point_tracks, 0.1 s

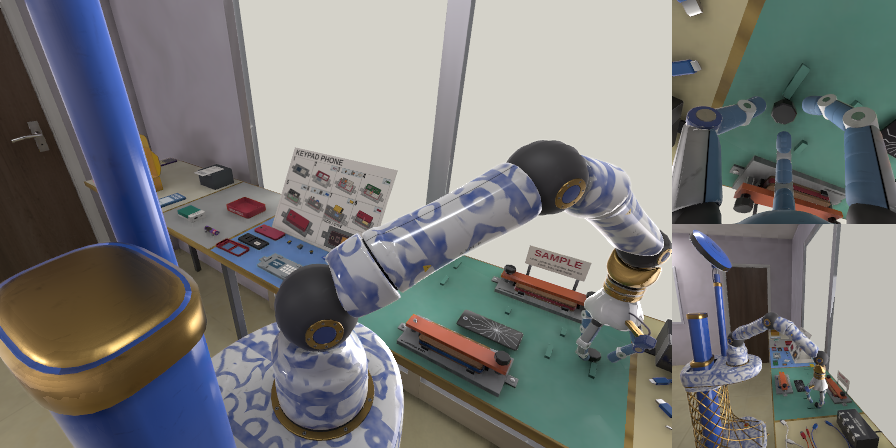R 541 261 727, 2 88 47, -80 -26 53, 44, tips 0 -30 146, 26 15 147, -26 15 147. Base. Camera 623, -3 -88 -48
0: (614.8, 303.5, 0.670)
1: (613.2, 355.1, 0.710)
2: (576.3, 341.0, 0.744)
3: (0.000, -0.030, 0.146)
4: (0.026, 0.015, 0.147)
5: (-0.026, 0.015, 0.147)
base: (0.000, 0.000, 0.000)

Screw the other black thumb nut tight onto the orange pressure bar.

0: (613.1, 307.3, 0.675)
1: (611.9, 358.3, 0.714)
2: (575.0, 344.1, 0.749)
